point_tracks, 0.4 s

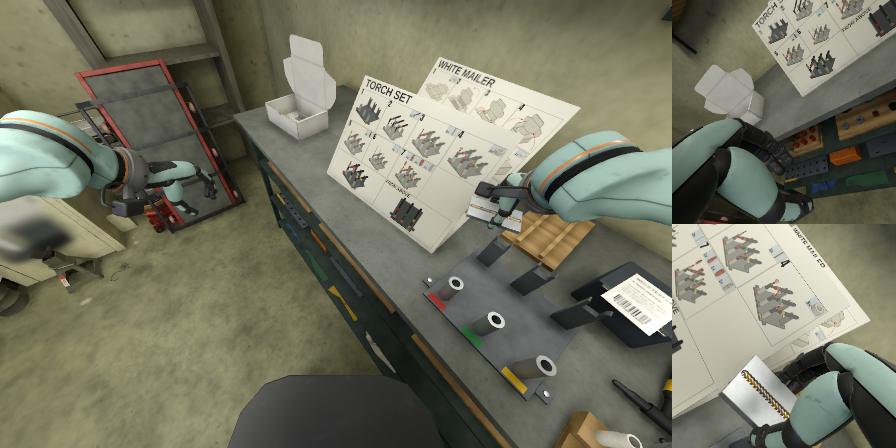R 301 -23 423, 4 56 83, 47 -74 48, 44, tips 13 9 105, 18 66 105, 3 66 105. L -260 -43 435, 3 57 82, -42 76 -50, 32, tips 13 -17 105, 18 -61 106, 3 -61 105. Base. Head 0 43. Camera 489, 0 -63 -78
0: (539.4, 160.6, 0.324)
1: (492.0, 223.5, 0.408)
2: (496.5, 199.2, 0.439)
3: (0.013, 0.009, 0.105)
4: (0.018, 0.066, 0.105)
5: (0.003, 0.066, 0.105)
10: (158.8, 149.3, 0.336)
11: (191.0, 210.7, 0.422)
12: (210.3, 191.9, 0.448)
13: (0.013, -0.017, 0.105)
14: (0.018, -0.061, 0.106)
15: (0.003, -0.061, 0.105)
base: (0.000, 0.000, 0.000)
head: (0.000, 0.750)

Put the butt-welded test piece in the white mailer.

0: (538.3, 159.7, 0.324)
1: (491.9, 219.9, 0.412)
2: (495.4, 201.1, 0.435)
3: (0.015, 0.038, 0.099)
4: (0.018, 0.047, 0.101)
5: (0.003, 0.055, 0.102)
10: (158.7, 149.3, 0.338)
11: (191.0, 210.5, 0.424)
12: (210.0, 191.9, 0.449)
13: (0.013, -0.017, 0.104)
14: (0.018, -0.061, 0.105)
base: (0.016, 0.029, -0.032)
